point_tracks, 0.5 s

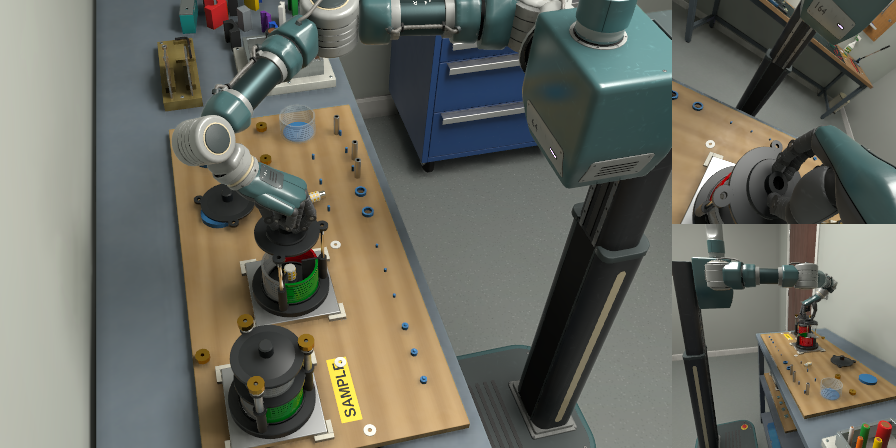R -81 -1 1217, 3 67 74, 100 0 -4, 20, tips 15 27 124, 25 62 126, 7 61 125, -10 43 56, -22 42 51. Base. Camera 1088, 0 -68 -73
0: (279.7, 169.7, 1.127)
1: (274.0, 222.3, 1.217)
2: (298.0, 222.2, 1.216)
3: (0.015, 0.027, 0.124)
4: (0.025, 0.062, 0.126)
5: (0.007, 0.061, 0.125)
6: (-0.010, 0.043, 0.056)
7: (-0.022, 0.042, 0.051)
base: (0.000, 0.000, 0.000)

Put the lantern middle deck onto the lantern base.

0: (280.3, 175.1, 1.136)
1: (278.9, 226.9, 1.226)
2: (293.9, 226.8, 1.225)
3: (0.017, 0.048, 0.117)
4: (0.022, 0.049, 0.122)
5: (0.006, 0.053, 0.122)
6: (-0.011, 0.043, 0.056)
7: (-0.021, 0.041, 0.052)
